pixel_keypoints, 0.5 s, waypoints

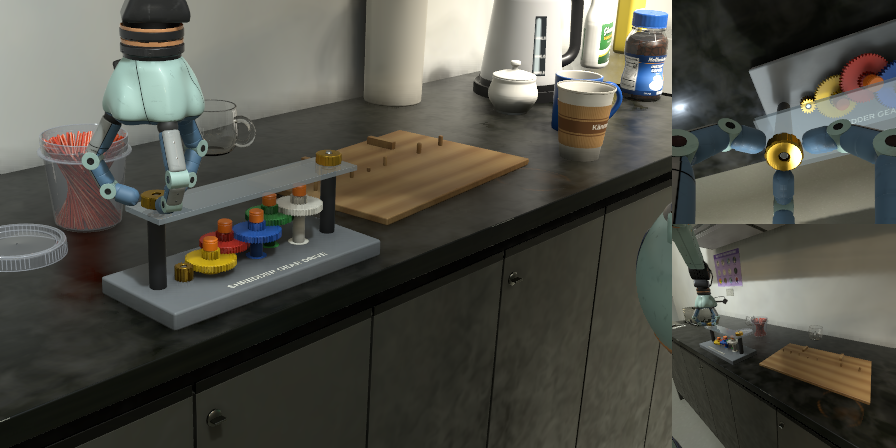R -177 -19 1026, -3 94 34, 100 4 -2, 33, tips 0 -25 133, 22 12 132, -21 12 132. Base. Camera 447, 3 -94 -34

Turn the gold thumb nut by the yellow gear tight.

R318292500299468500344471500t500505500i496498501m504498501 B500500500
